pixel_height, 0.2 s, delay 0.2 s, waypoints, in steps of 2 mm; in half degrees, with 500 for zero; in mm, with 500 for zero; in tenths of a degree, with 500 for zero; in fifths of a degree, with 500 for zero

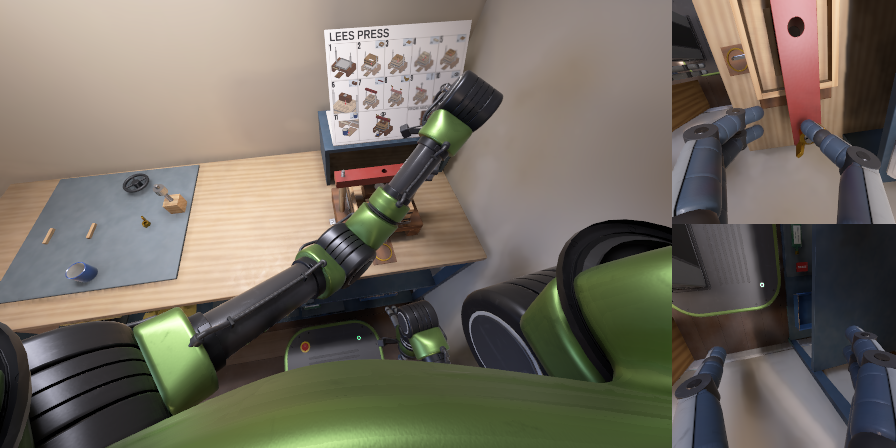R 195 822 62, -4 97 24, -15 -25 96, 126, tips 0 -75 146, 12 74 147, -12 74 147. L 229 455 437, 0 100 0, 11 0 99, 40, tips 0 27 145, 12 -30 146, -12 -30 146. Base. Head -9 60. Camera 1526, 0 87 50, 100 0 0

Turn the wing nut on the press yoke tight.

R395332352500500500500t500500500i500500500m500500500 L430162536500500501503t500504501i500500500m500500500 B500501500 E498500
